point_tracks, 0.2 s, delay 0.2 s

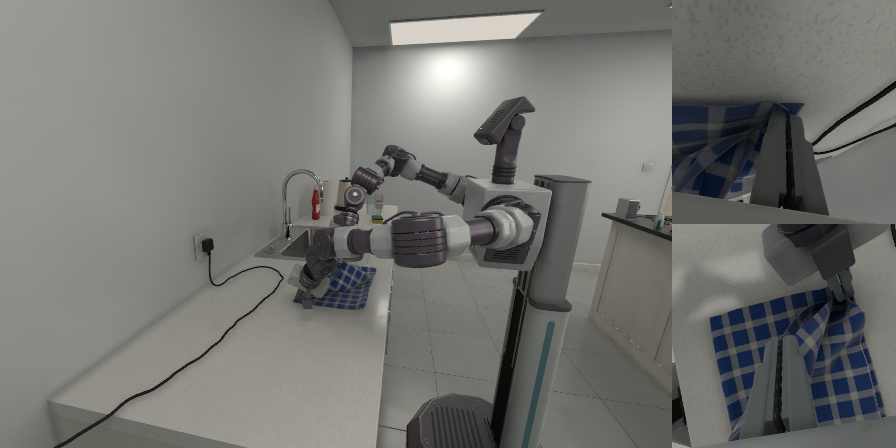R 4 129 941, -25 94 -24, -96 -21 18, 2. L -117 233 941, -34 62 71, -90 -43 -6, 2. Camera 1387, 1 -97 -26
0: (345.6, 228.2, 0.970)
1: (339.6, 265.0, 0.939)
2: (332.9, 263.3, 0.943)
10: (308.3, 278.5, 0.856)
11: (294.5, 295.7, 0.940)
12: (300.9, 298.6, 0.941)

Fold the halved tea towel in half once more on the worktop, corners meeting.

0: (344.0, 229.2, 0.967)
1: (337.7, 266.0, 0.937)
2: (331.5, 264.5, 0.941)
10: (305.5, 280.4, 0.854)
11: (292.0, 297.7, 0.937)
12: (297.8, 300.4, 0.939)
